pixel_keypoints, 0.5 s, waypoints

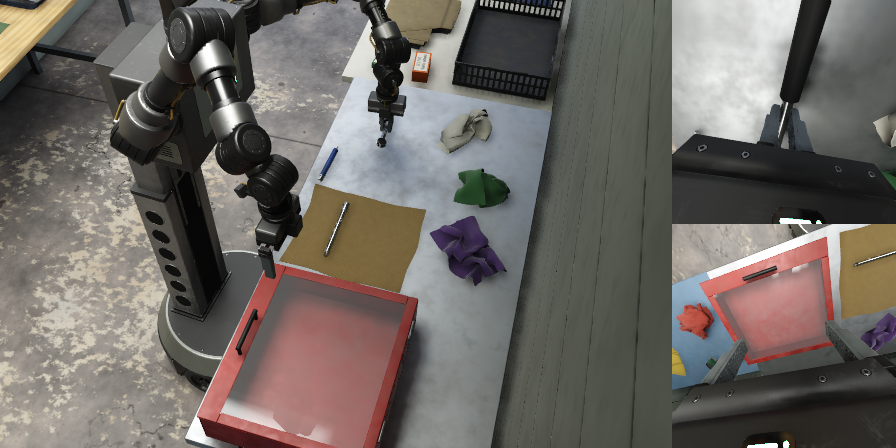R -109 54 1429, 2 64 77, 36 -72 59, 110. L 158 -305 2201, 3 64 77, 97 17 -18, 13. Base. Camera 1545, -3 -64 -77

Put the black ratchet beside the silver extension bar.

R441482500433575500458504500 L538328466541374468534372467 B500500500
